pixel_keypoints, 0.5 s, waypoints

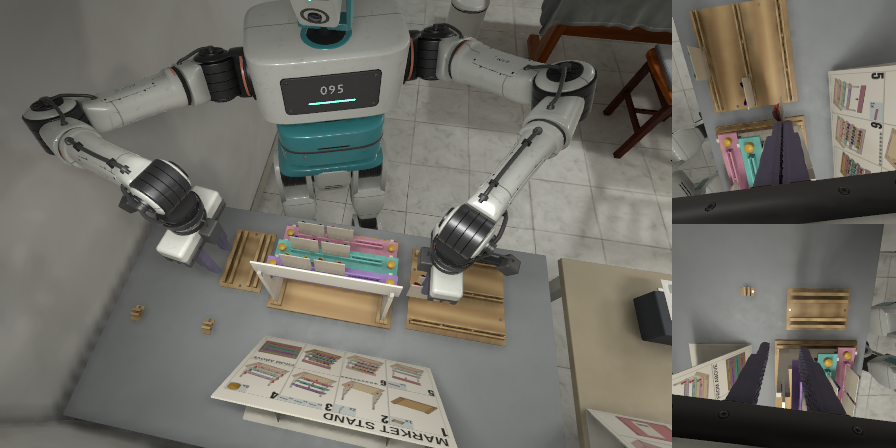R -240 68 716, 1 46 89, 31 -84 43, 40. L 190 132 716, 3 47 88, -18 87 -46, 1. Base. Camera 1730, -2 -47 -88

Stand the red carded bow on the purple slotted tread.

R362509500 L541510448536556458536547455 B500500500
